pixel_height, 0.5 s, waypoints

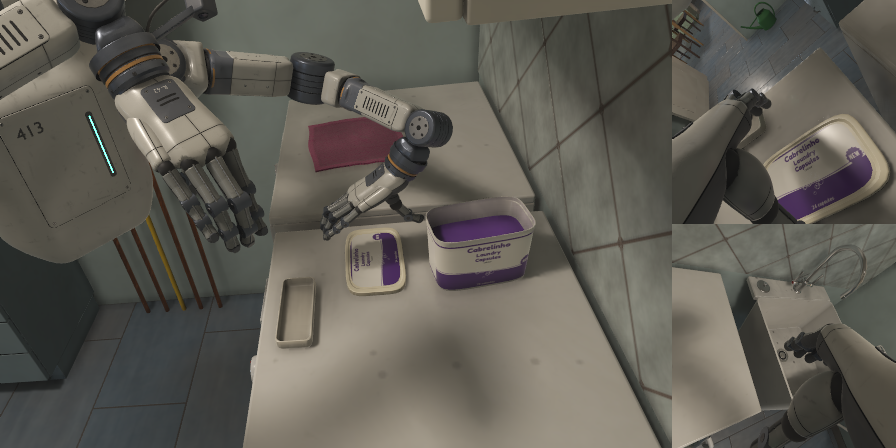R -156 314 458, 0 100 0, 70 0 -71, 96, tips 15 -12 123, 21 106 124, 4 106 125, -13 107 122, -28 104 102. L 0 617 781, 2 100 -4, 100 -1 1, 96, tips 14 37 106, 21 -130 107, 4 -130 108, -12 -130 105, -31 -123 86. Camera 690, -7 61 79, 99 11 0

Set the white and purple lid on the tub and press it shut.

R219205376 L372245037501502501500t501487511i500514511m500511510r500513510l503509510
